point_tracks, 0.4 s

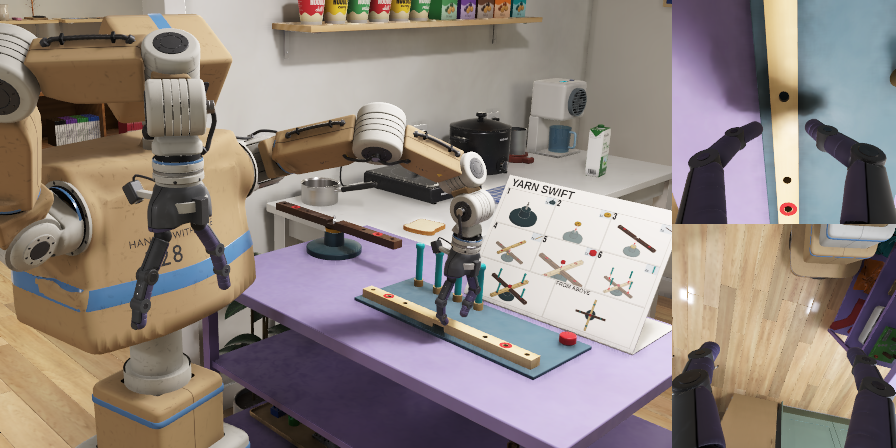R -188 91 967, -2 95 30, 55 -24 80, 126, tips 0 -74 146, 0 74 147. L 244 186 1605, -9 92 37, 75 -19 64, 43, tips 0 30 146, 0 -30 147. Base. Camera 705, 1 -95 -30
0: (178.9, 203.0, 0.931)
1: (138.7, 316.0, 0.909)
2: (222.6, 278.4, 1.025)
3: (0.000, -0.074, 0.146)
4: (0.000, 0.074, 0.147)
10: (462.5, 260.6, 1.560)
11: (463.6, 309.5, 1.625)
12: (443.8, 317.4, 1.585)
13: (0.000, 0.030, 0.146)
14: (0.000, -0.030, 0.147)
base: (0.000, 0.000, 0.000)

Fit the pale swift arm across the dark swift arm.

0: (179.0, 202.9, 0.931)
1: (138.7, 315.8, 0.909)
2: (222.6, 278.5, 1.025)
10: (460.3, 271.2, 1.569)
11: (461.7, 319.4, 1.634)
12: (442.0, 327.7, 1.594)
